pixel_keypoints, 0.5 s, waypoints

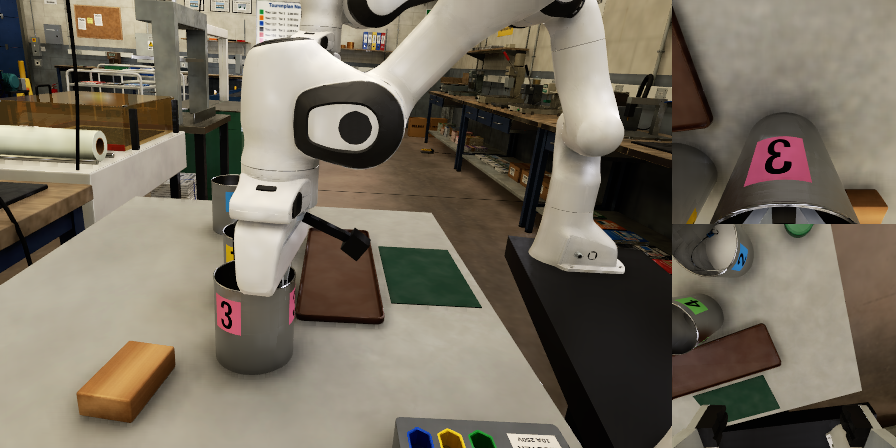R -41 -263 1016, -6 94 33, 34 -29 89, 80. L -72 77 576, -6 94 32, -13 32 -94, 0. Camera 364, 6 -94 -32

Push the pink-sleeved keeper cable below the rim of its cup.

R483233500 L440326439437485443442478445
